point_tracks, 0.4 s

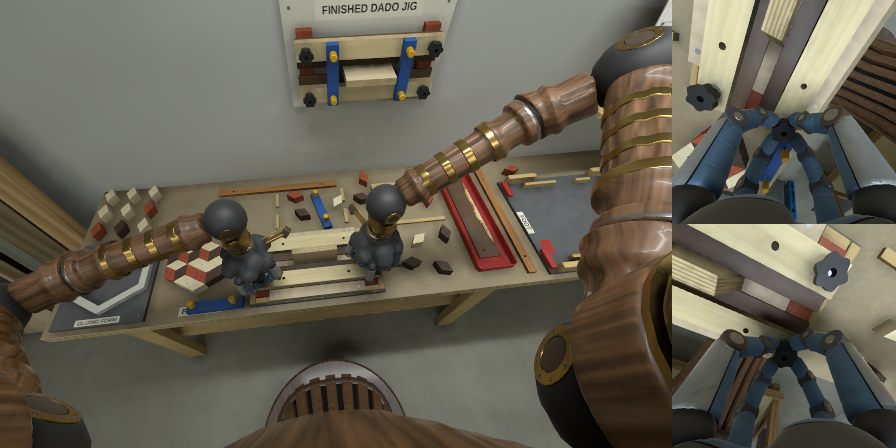R 101 117 801, 0 56 83, 97 19 -13, 29, tips 0 -24 178, 25 0 178, 1 25 178, -24 0 178. L -215 147 779, 0 55 83, 98 18 -12, 28, tips 0 24 178, 24 -1 178, 0 -25 178, -24 1 178. Base. Camera 783, 0 -55 -83
0: (375.2, 242.9, 0.701)
1: (361.8, 262.0, 0.804)
2: (378.7, 265.6, 0.797)
3: (0.000, -0.024, 0.178)
4: (0.025, 0.000, 0.178)
5: (0.001, 0.025, 0.178)
6: (-0.024, 0.000, 0.178)
10: (246.5, 256.4, 0.679)
11: (266.0, 277.6, 0.776)
12: (249.6, 274.0, 0.782)
13: (0.000, 0.024, 0.178)
14: (0.024, -0.001, 0.178)
15: (0.000, -0.025, 0.178)
16: (-0.024, 0.001, 0.178)
base: (0.000, 0.000, 0.000)

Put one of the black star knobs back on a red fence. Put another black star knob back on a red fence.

0: (375.5, 243.1, 0.703)
1: (367.2, 259.3, 0.810)
2: (373.6, 268.8, 0.794)
3: (0.000, -0.016, 0.173)
4: (0.012, -0.001, 0.172)
5: (0.002, 0.011, 0.172)
6: (-0.012, 0.000, 0.172)
10: (246.9, 256.6, 0.680)
11: (260.4, 280.9, 0.772)
12: (256.0, 271.0, 0.788)
13: (0.000, 0.015, 0.174)
14: (0.010, 0.000, 0.171)
15: (0.000, -0.011, 0.171)
16: (-0.010, 0.001, 0.171)
